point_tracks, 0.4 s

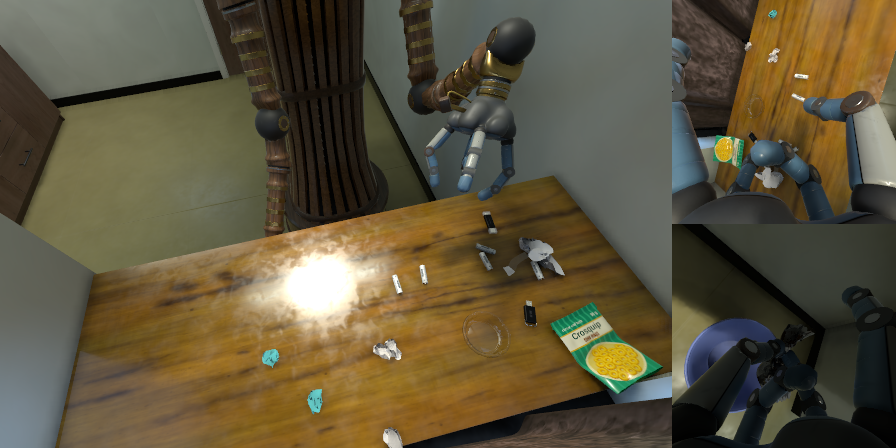R -193 361 1156, 9 98 16, -100 10 0, 2, tips 0 -12 180, 109 0 179, -1 10 179, 26 0 113. L 266 -82 688, -23 93 29, -92 -31 26, 80, tips 0 50 178, 139 0 161, 0 -50 179, 26 0 114. Camera 1610, -5 -55 -83
0: (277.5, 291.4, 1.137)
1: (284.5, 322.7, 1.156)
2: (278.6, 323.2, 1.156)
3: (0.000, -0.012, 0.180)
4: (0.109, 0.000, 0.179)
5: (-0.001, 0.010, 0.179)
6: (0.026, 0.000, 0.113)
10: (478.6, 128.3, 0.653)
11: (435.5, 178.7, 0.701)
12: (482.8, 191.4, 0.675)
13: (0.000, 0.050, 0.178)
14: (0.139, 0.000, 0.161)
15: (0.000, -0.050, 0.179)
16: (0.026, 0.000, 0.114)

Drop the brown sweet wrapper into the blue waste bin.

0: (277.5, 291.4, 1.137)
1: (286.9, 322.4, 1.156)
2: (276.2, 323.4, 1.156)
3: (0.000, -0.022, 0.180)
5: (0.000, 0.018, 0.180)
6: (0.026, 0.000, 0.114)
10: (478.6, 128.4, 0.653)
11: (435.4, 178.8, 0.701)
12: (482.9, 191.6, 0.675)
13: (0.000, 0.051, 0.179)
14: (0.140, 0.000, 0.160)
15: (0.000, -0.049, 0.179)
16: (0.026, 0.000, 0.113)
